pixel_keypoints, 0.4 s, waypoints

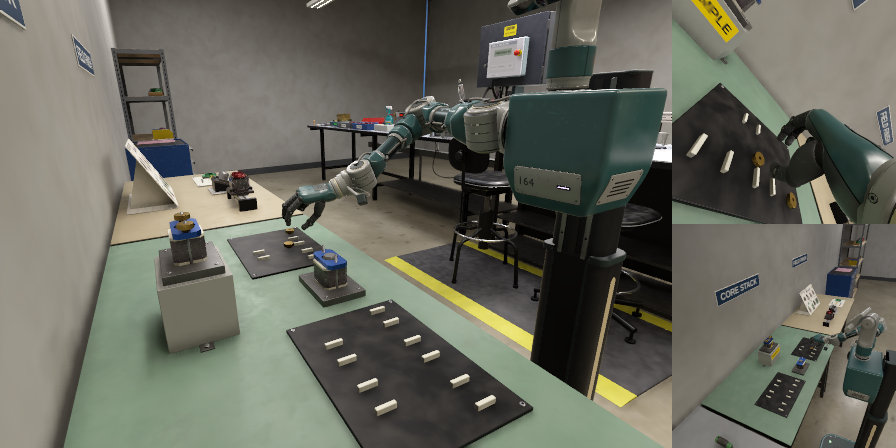R -109 -3 1053, -50 78 38, -83 -30 -47, 35, tips 15 22 124, 24 72 125, 6 72 124, -10 40 66, -22 39 59. Base. Camera 390, -3 -95 -31

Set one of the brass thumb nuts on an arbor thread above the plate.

R471446503465504499448499510t500503500i500501501m500501501r500500501l500500501
